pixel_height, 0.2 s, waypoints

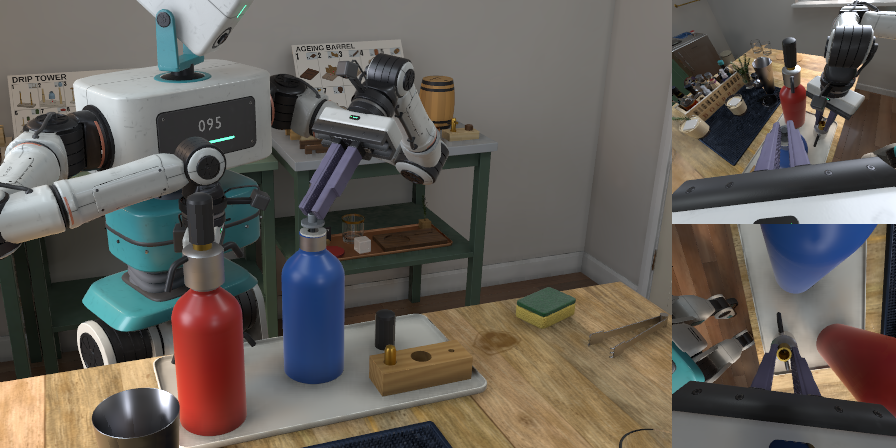R -194 609 1111, 0 100 0, 4 0 -100, 25. L -31 423 1118, -46 63 -63, -81 0 59, 12. Base. Camera 700, 0 37 93, 100 0 0

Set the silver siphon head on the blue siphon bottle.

R213296132500483500495 L313212268501500500514 B500500500
